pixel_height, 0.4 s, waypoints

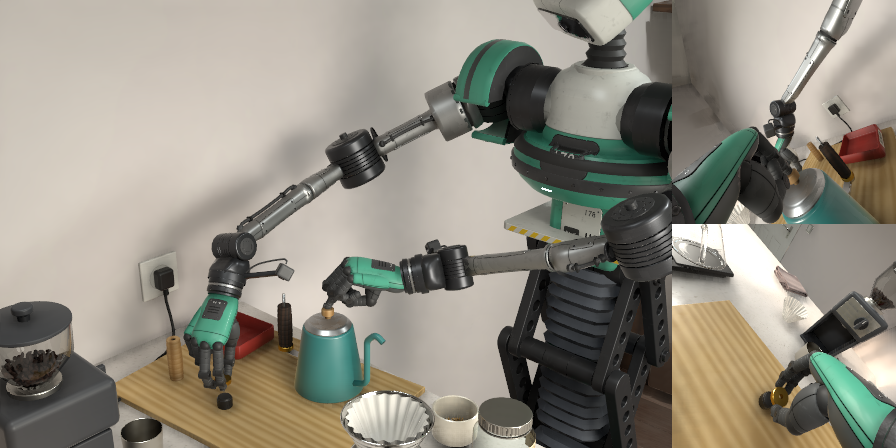R -202 743 1193, 0 100 0, -32 0 -95, 21, tips 15 28 124, 24 64 126, 6 64 125, -10 43 56, -22 42 51. L -16 639 1251, -65 76 4, 76 65 -5, 0, tips 21 -44 80, 17 -51 125, 6 -44 75, -10 -40 66, -22 -39 60. Base. Camera 811, 0 37 93, 100 1 0

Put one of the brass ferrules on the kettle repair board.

R222387045500500500486t501510498i499494498m500496498r500500501l501500500 L331308165500500500500t500499500i500501499m500500501r500500501l500500500 B500500500
